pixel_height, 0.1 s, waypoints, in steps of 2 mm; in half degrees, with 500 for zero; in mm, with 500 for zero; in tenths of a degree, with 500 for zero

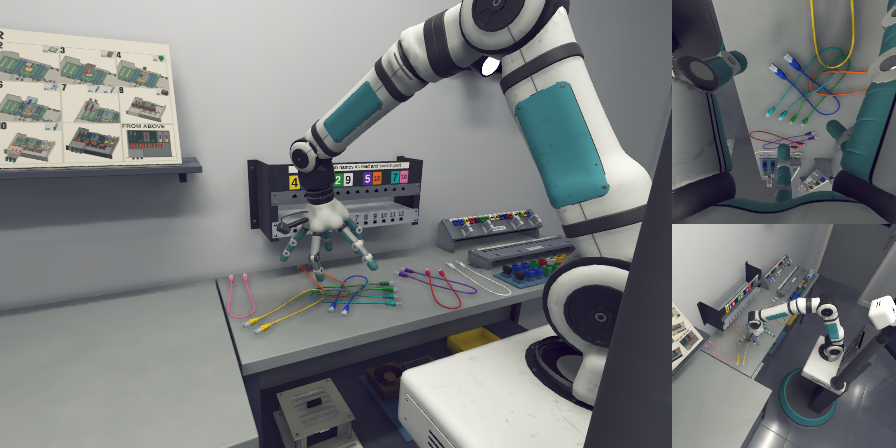R 0 300 766, 19 97 16, 41 -23 89, 115, tips 0 -69 147, 112 -37 129, 38 51 147, -38 51 147, -112 -37 129. Base. Camera 1308, 0 27 96, 100 -2 0

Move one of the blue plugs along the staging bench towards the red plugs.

R341264496480555495470t500513500i500500500m489486500r511486500l500500500 B500500501
